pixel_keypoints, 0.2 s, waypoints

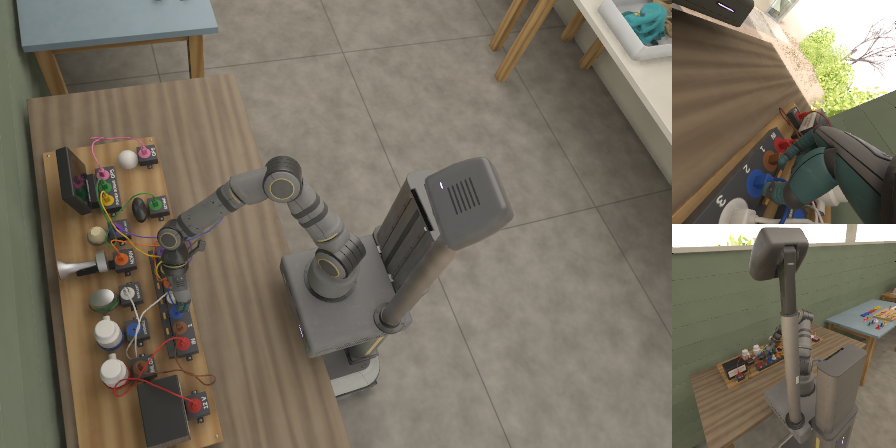R -414 208 1484, -33 50 80, 33 86 -39, 16, tips 13 19 104, 13 60 105, 5 36 62. Base. Camera 1556, 17 -46 -87

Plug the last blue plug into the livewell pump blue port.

R350562484348578490354601489t500499500i500501500m500500501 B500500500
